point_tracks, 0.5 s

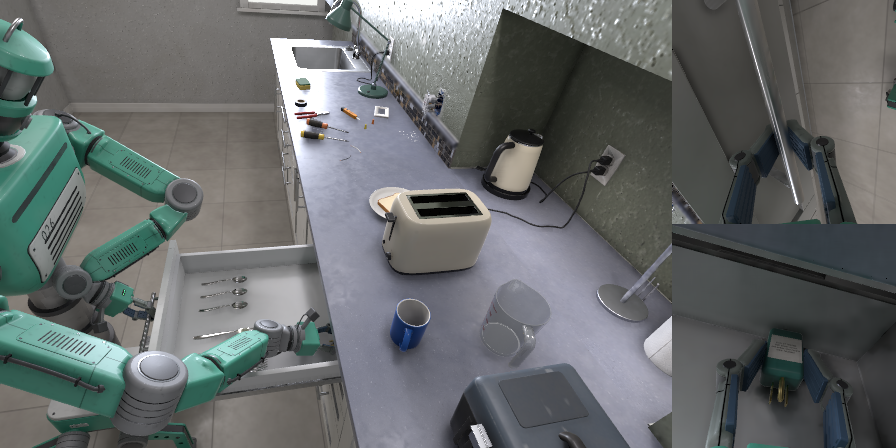R 15 317 1035, 87 15 46, 27 64 -72, 36. L -505 251 1033, 59 52 62, -78 55 28, 2. Base. Camera 1701, 8 -76 -65
0: (300.5, 337.5, 0.980)
1: (337.7, 329.5, 1.056)
2: (343.2, 346.9, 1.015)
10: (109.7, 296.8, 0.958)
11: (149.0, 316.0, 1.036)
12: (154.2, 312.1, 1.029)
base: (0.000, 0.000, 0.000)

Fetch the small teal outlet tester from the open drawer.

0: (290.2, 334.6, 0.962)
1: (329.4, 328.7, 1.032)
2: (333.4, 342.1, 1.002)
10: (108.5, 296.9, 0.954)
11: (148.2, 316.3, 1.031)
12: (152.9, 312.7, 1.025)
